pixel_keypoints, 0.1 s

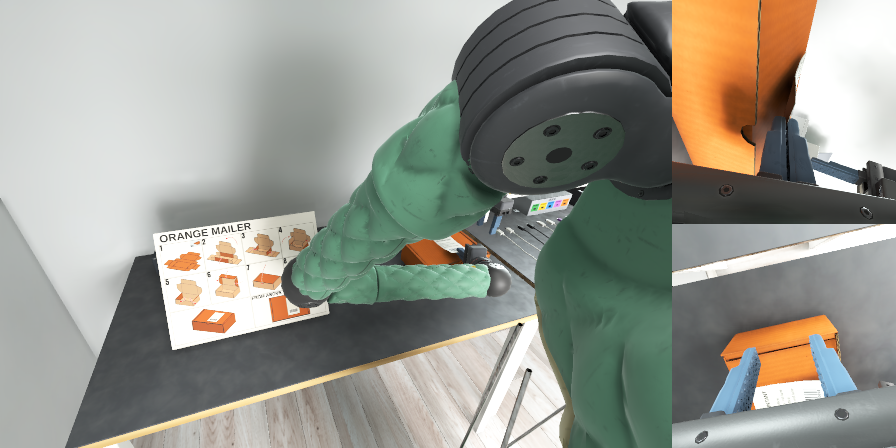R 514 8 1079, 0 85 52, 33 49 -80, 48. L 410 92 1040, -3 -27 96, 0 -96 -28, 0. Base. Camera 700, 1 -86 -51

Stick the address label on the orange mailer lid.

R657455500 L639562498624533496622547500 B500500500
